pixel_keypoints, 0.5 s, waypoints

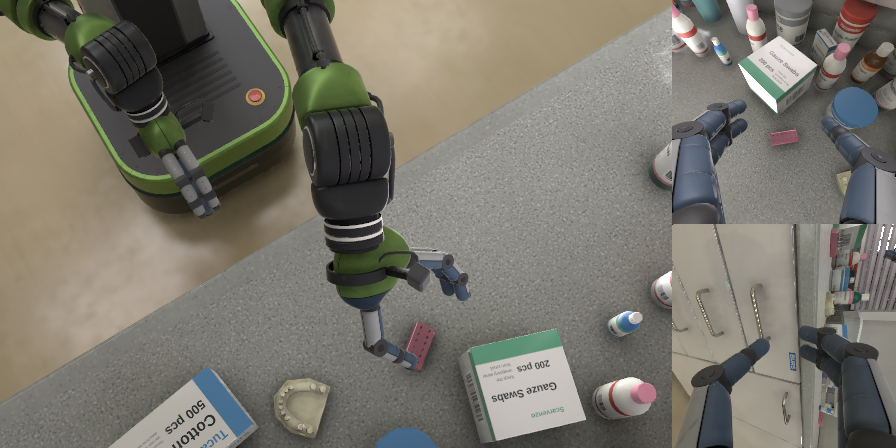R -192 -28 1021, 50 86 10, 21 -1 -98, 30, tips 0 -24 146, 12 23 146, -12 23 146. L 106 111 791, 61 59 53, -57 79 -22, 79, tips 0 48 146, 12 -47 147, -12 -47 147. Camera 1102, 0 -33 -94

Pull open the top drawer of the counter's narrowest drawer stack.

R337393560376494560377494558t500500500i500500500m500500500 L527580584562713578607609577t500501500i500500500m500500500
